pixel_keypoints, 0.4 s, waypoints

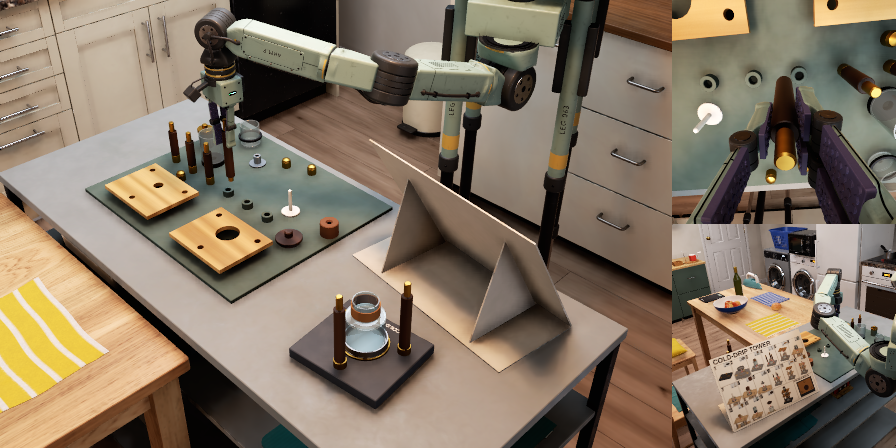R -238 -190 1734, 1 81 58, -62 -45 64, 18. Base. Camera 1828, -1 -81 -58

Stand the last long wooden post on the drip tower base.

R422340428430423432421414430 B500500500
